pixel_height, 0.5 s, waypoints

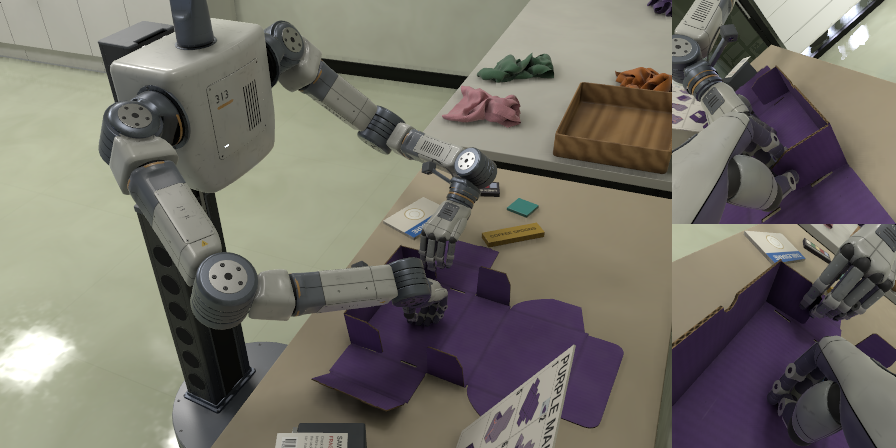R 97 949 1006, -6 100 6, 47 -2 89, 0, tips 14 47 114, 23 43 123, 4 44 122, -12 48 120, -28 53 109. L 144 907 1136, -16 98 -14, 59 21 78, 0, tips 18 -42 122, 21 -57 126, 1 -56 127, -12 -44 119, -27 -50 109. Base. Camera 964, -4 57 82, 100 7 0

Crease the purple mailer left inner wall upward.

R410326000499500503502t496487504i503509503m499507503r500503502l500501500 L442232122500500499526t498515502i500491499m502489498r499478502l500481500 B500500500
